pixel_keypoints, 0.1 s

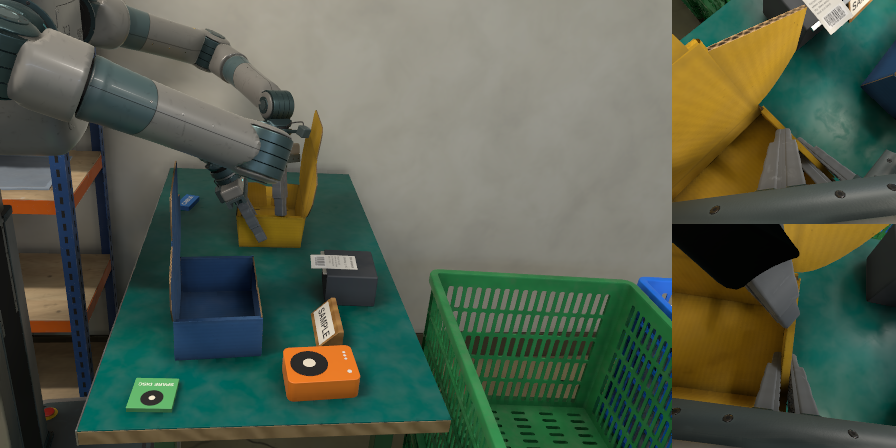R -189 27 1453, 38 81 44, 12 43 -90, 9. L -138 -33 1442, 2 99 16, -47 15 -87, 0. Base. Camera 695, 9 -90 -43

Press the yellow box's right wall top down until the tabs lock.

R404458503424515501424519507 L442423509441495511445493511 B500500500
